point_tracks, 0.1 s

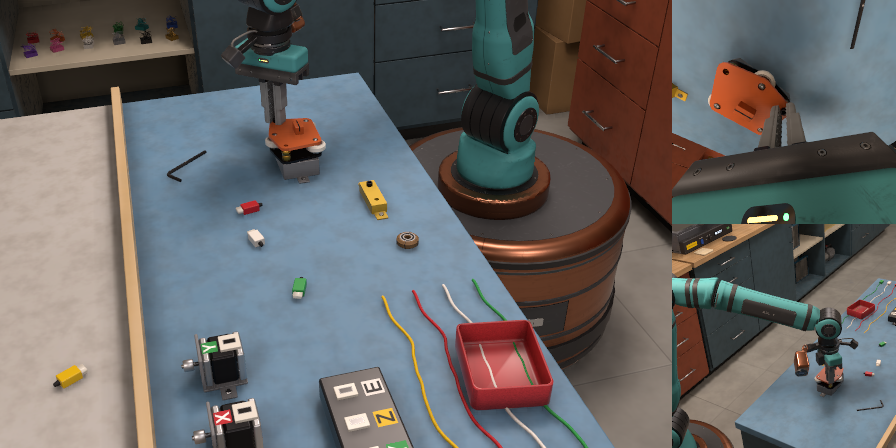R -101 -180 1371, 2 83 56, -90 -22 36, 9. Camera 698, -2 -82 -57
0: (269.5, 46.0, 1.304)
1: (281.8, 115.9, 1.366)
2: (266.7, 112.9, 1.376)

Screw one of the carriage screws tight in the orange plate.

0: (268.8, 46.0, 1.304)
1: (278.5, 115.8, 1.367)
2: (269.3, 112.8, 1.377)
